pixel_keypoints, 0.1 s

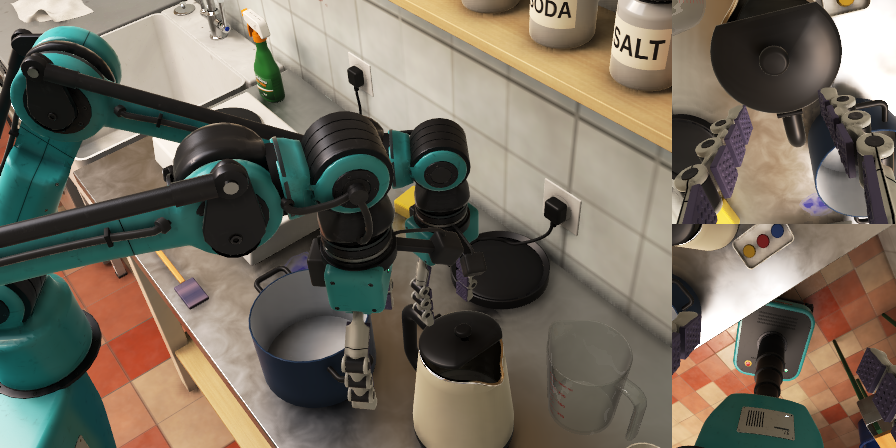R 40 134 817, 12 72 68, -18 69 -70, 116. L 151 104 1078, 12 72 68, -81 47 -34, 56. Camera 1960, -13 -72 -68

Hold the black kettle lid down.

R526574500546616500527773500 L618558502599668502640626502
